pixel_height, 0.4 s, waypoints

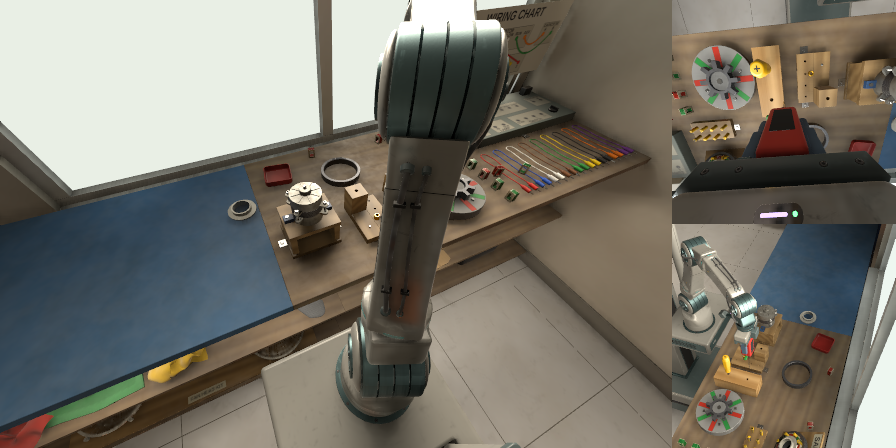R 170 321 581, 1 100 -2, -91 0 -41, 42. Camera 576, 0 76 65, 100 0 0

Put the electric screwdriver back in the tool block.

R418125246500500500490
